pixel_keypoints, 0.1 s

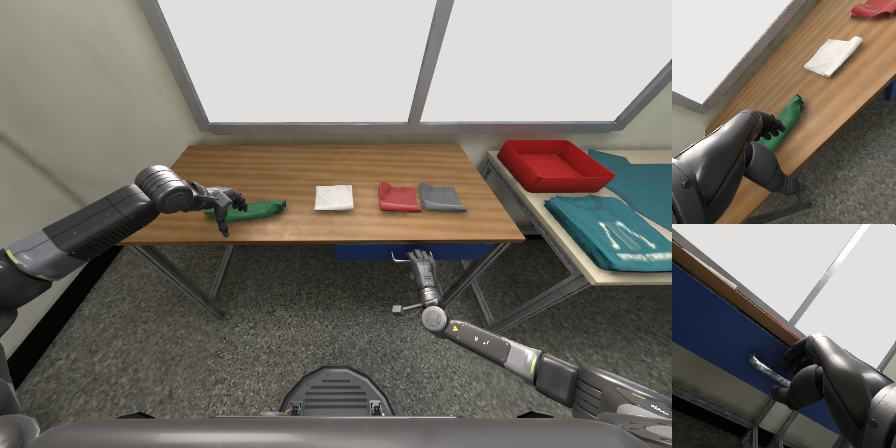R 256 135 777, 0 -12 99, -1 -99 -12, 29, tips 15 25 125, 21 69 125, 4 68 125, -13 69 122, -28 71 110. L -290 -12 640, 0 65 76, -21 74 -64, 83, tips 15 2 125, 21 -96 126, 4 -95 125, -12 -96 122, -28 -97 106. Base. Head 0 49. Camera 1446, 0 -66 -76

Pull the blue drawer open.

R584572518571562514571547516t500500500i500501500l500500500 L382443500388515495408473504t500500500i500500500m500500500r500500500l500500500 B500500500
